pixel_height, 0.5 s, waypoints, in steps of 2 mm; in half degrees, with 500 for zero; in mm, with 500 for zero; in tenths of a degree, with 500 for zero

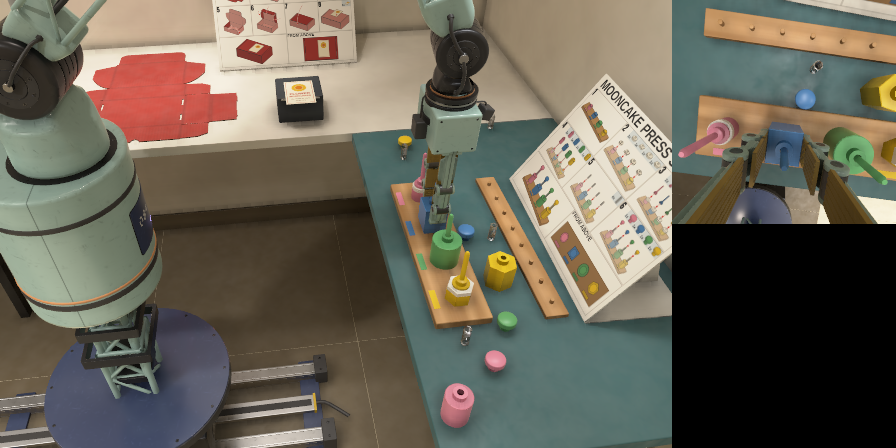R 197 748 882, 0 100 0, 13 0 -99, 45. Base. Camera 1627, 0 67 74, 100 0 0

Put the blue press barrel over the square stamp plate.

R433206435500500500515 B500500500
